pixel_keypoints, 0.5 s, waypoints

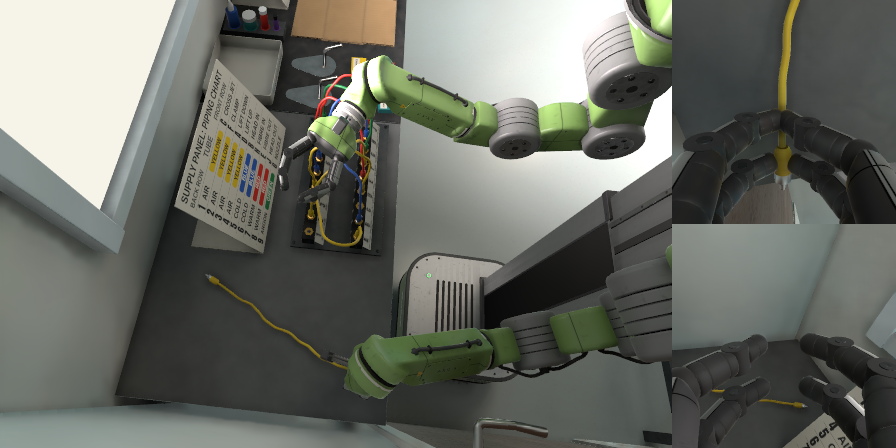R -74 -62 734, -59 80 -8, -80 -60 -10, 22, tips 18 -19 147, 18 19 146, -18 19 146, -18 -19 147. L 50 318 875, -7 37 93, 32 -87 37, 0, tips 18 2 146, 18 -7 147, -18 -11 146, -18 10 146. Base. Camera 1776, 3 -39 -92

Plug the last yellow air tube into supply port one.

R497369499469458500448435499t500499500i500500500r500500500 L526705503521702503517716503t500465473i500547459m500546463r500455465 B514479541
